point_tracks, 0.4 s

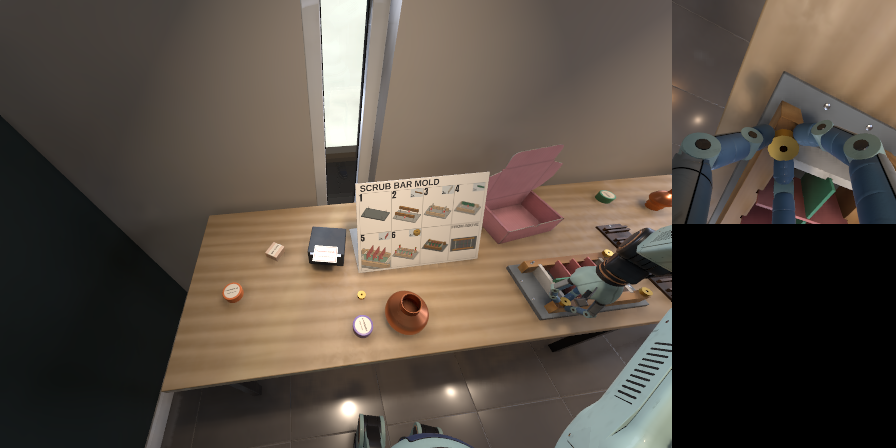R 642 217 696, 1 64 77, -7 -76 64, 20, tips 0 -17 145, 16 9 146, -16 9 146. Base. Head 8 50. Camera 746, 0 -64 -77
0: (598.9, 280.6, 0.604)
1: (569.1, 307.5, 0.683)
2: (559.6, 293.8, 0.708)
3: (0.000, -0.017, 0.145)
4: (0.016, 0.009, 0.146)
5: (-0.016, 0.009, 0.146)
base: (0.000, 0.000, 0.000)
head: (0.141, 0.871)

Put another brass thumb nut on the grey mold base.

0: (599.2, 280.8, 0.603)
1: (562.8, 303.8, 0.690)
2: (565.7, 297.9, 0.701)
3: (0.000, -0.008, 0.141)
4: (0.007, 0.002, 0.141)
5: (-0.007, 0.000, 0.140)
